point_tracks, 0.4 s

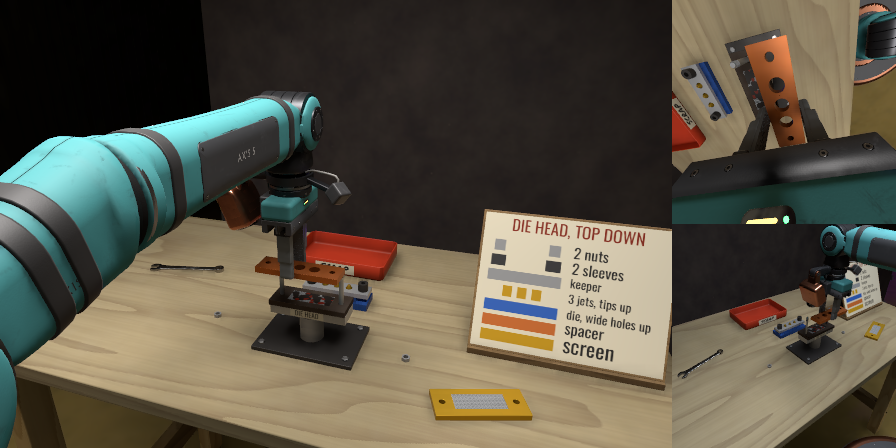R -68 63 764, 0 93 37, -31 36 -88, 40. Base. Camera 519, 0 -93 -38
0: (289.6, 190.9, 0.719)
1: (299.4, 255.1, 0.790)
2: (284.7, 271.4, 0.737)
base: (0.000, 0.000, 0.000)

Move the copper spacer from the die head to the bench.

0: (272.7, 259.8, 0.690)
1: (283.2, 321.8, 0.757)
2: (269.5, 339.9, 0.713)
